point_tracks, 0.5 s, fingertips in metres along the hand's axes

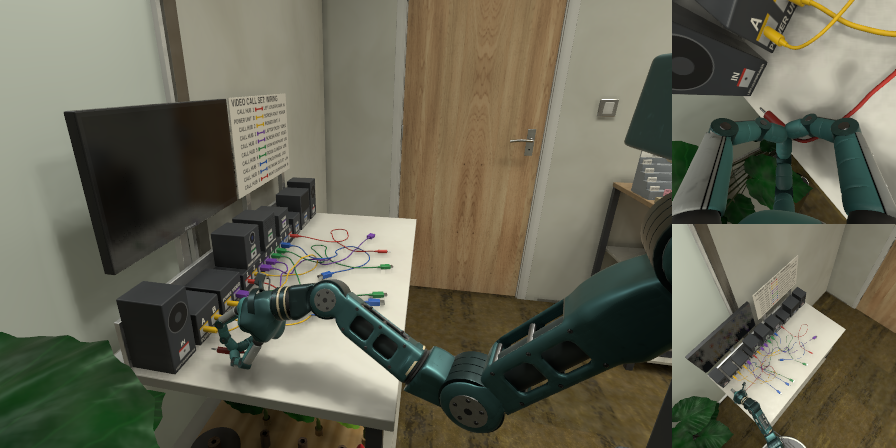R -203 250 736, -60 71 38, 78 62 8, 0, tips 0 -5 134, 9 5 138, -9 5 138. Base. Camera 535, -1 -94 -35
0: (263.6, 312.8, 0.691)
1: (227.2, 347.8, 0.735)
2: (235.5, 353.9, 0.737)
3 thumb: (0.000, -0.005, 0.134)
4 index: (0.009, 0.005, 0.138)
5 middle: (-0.009, 0.005, 0.138)
base: (0.000, 0.000, 0.000)

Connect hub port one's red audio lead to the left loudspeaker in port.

0: (241.3, 319.9, 0.699)
1: (208.4, 350.2, 0.752)
2: (216.2, 357.0, 0.752)
3 thumb: (0.000, 0.004, 0.127)
4 index: (-0.010, -0.006, 0.121)
5 middle: (0.010, -0.006, 0.121)
base: (0.000, 0.000, 0.001)
